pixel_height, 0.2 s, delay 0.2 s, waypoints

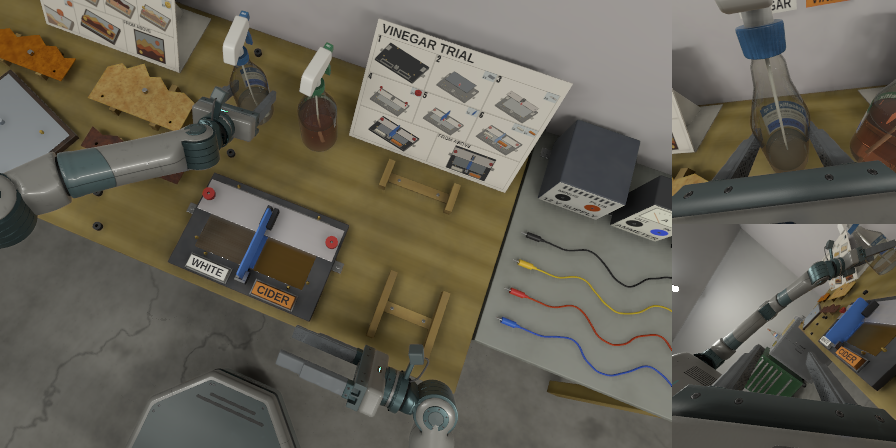R -75 792 8, -92 0 38, 19 87 46, 84. L -192 899 577, 26 54 80, 95 0 -31, 81. Base. Camera 974, 0 96 28, 100 0 0

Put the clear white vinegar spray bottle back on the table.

R292345183 L252091075499500500525 B500500500
